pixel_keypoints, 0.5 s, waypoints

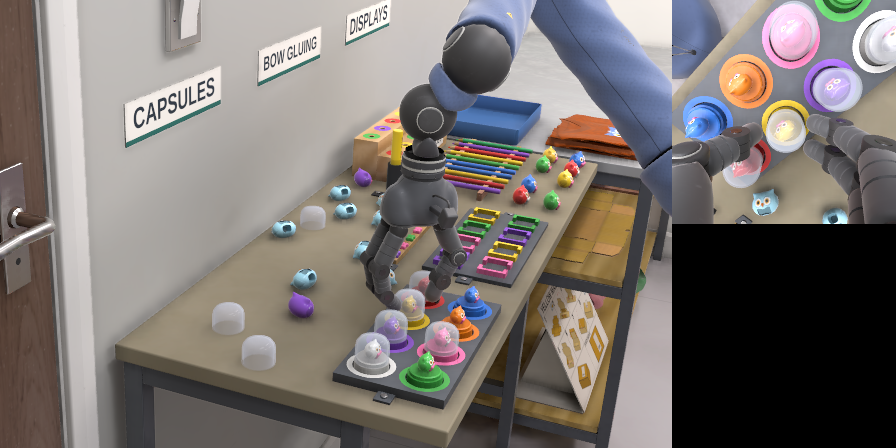R 108 96 1415, -5 93 37, -93 9 -36, 46, tips 0 -35 177, 15 33 178, -15 33 179. Base. Camera 1452, 5 -93 -37

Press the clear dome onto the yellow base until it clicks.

R581462495585578491562583499t500515500i500486500m500485500 B500500500
